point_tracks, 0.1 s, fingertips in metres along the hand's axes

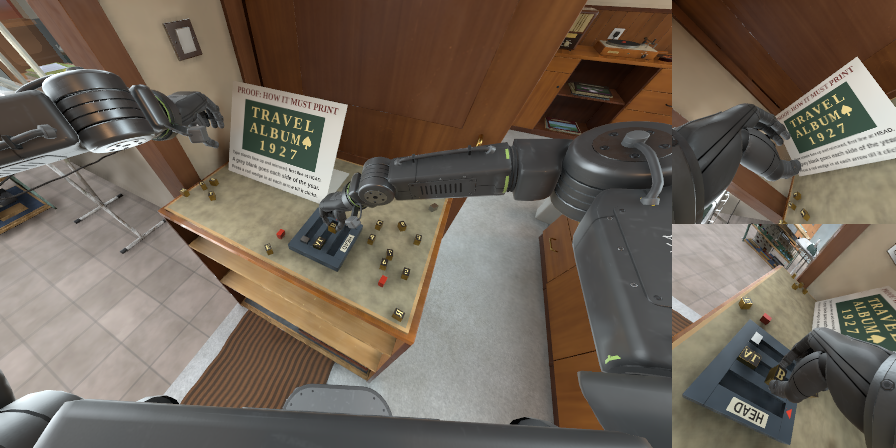R -8 3 581, 1 64 77, -84 -41 35, 9, tips 13 23 104, 13 53 105, 6 37 53, -8 35 48, -18 34 43. L -238 -180 444, 3 21 98, -4 98 -21, 31, tips 13 -18 104, 18 -61 105, 3 -61 105, -10 -62 102, -23 -64 92. Base. Camera 539, 0 -65 -76
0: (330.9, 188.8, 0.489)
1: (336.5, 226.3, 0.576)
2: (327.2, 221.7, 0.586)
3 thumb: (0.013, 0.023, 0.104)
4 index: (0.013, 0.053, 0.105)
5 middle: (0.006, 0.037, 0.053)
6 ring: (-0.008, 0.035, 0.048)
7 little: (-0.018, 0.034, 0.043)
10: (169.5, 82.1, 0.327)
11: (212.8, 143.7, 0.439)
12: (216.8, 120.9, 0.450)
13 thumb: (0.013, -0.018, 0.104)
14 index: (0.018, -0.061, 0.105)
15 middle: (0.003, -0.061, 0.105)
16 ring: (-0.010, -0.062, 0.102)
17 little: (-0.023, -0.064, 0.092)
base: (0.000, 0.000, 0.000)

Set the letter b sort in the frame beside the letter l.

0: (320.8, 191.8, 0.501)
1: (326.0, 227.2, 0.590)
2: (319.5, 224.4, 0.596)
3 thumb: (0.014, 0.037, 0.100)
4 index: (0.015, 0.040, 0.101)
5 middle: (0.005, 0.037, 0.054)
6 ring: (-0.008, 0.034, 0.048)
10: (169.5, 82.1, 0.327)
11: (212.9, 143.7, 0.439)
12: (216.8, 120.8, 0.450)
14 index: (0.018, -0.062, 0.105)
